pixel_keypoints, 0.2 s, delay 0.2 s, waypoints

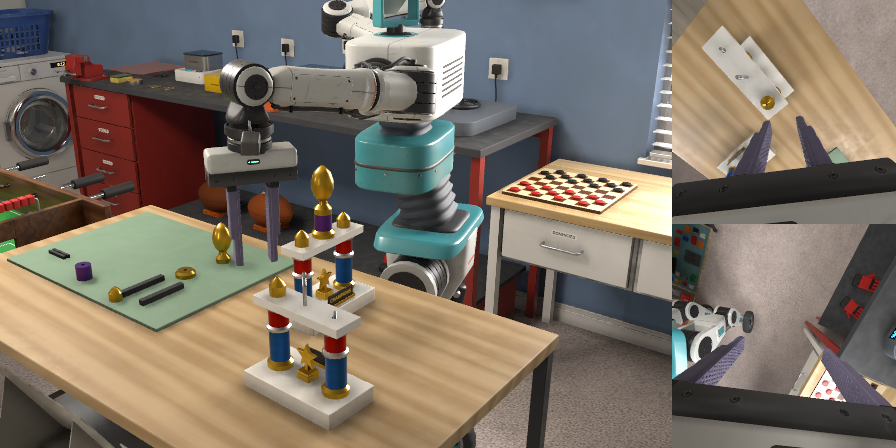R 280 -407 2231, 1 94 35, 40 -33 85, 128. L -122 46 1132, 1 94 35, -96 11 -26, 41. Base. Camera 1506, -1 -94 -35

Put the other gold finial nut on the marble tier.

R593235500 L389437534378552526412539539 B500500500
